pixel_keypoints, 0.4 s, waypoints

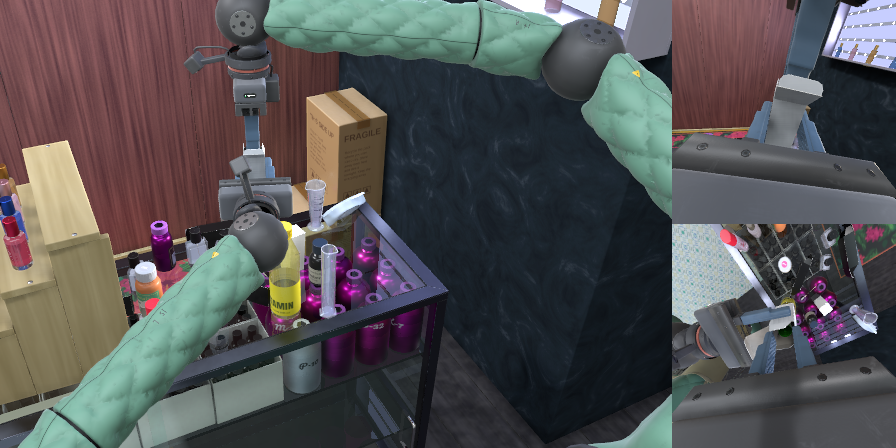R -135 -131 1120, -1 84 54, -12 -54 83, 25. L -136 -96 1146, -11 -59 80, 99 -5 11, 34. Base. Camera 916, 2 -81 -59

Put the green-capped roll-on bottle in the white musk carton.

R413259485421373493411354489 L420474499433412499404414500 B500500500
